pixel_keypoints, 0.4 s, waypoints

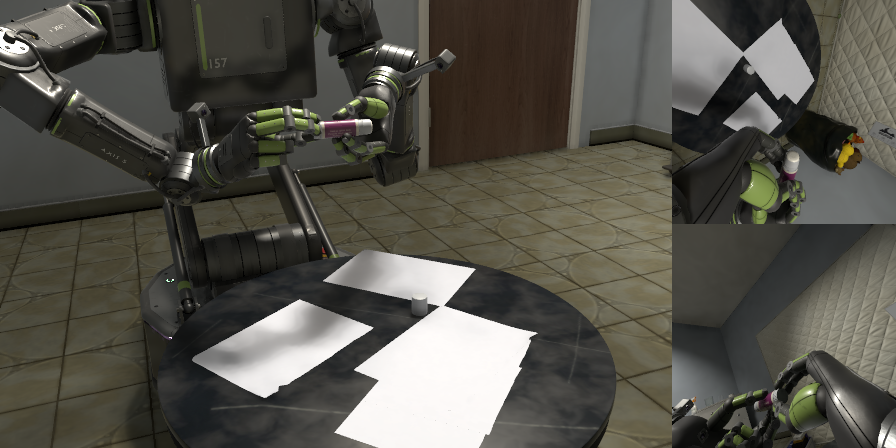R -34 -129 888, 100 -8 5, 2 -29 -96, 13, tips 15 34 123, 25 61 125, 6 64 125, -10 41 57, -21 41 52. L 11 -132 893, -60 13 -79, -16 -99 -4, 15, tips 13 -30 124, 23 -60 125, 5 -60 125, -10 -43 56, -22 -42 51. Camera 869, -5 -93 -35

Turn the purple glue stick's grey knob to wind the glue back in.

R387372501474372488472350515t504530486i496485494m499483492r500502498l500501499 L552358501506348501508369500t505466484i497521491m500513494r500501500l501500501
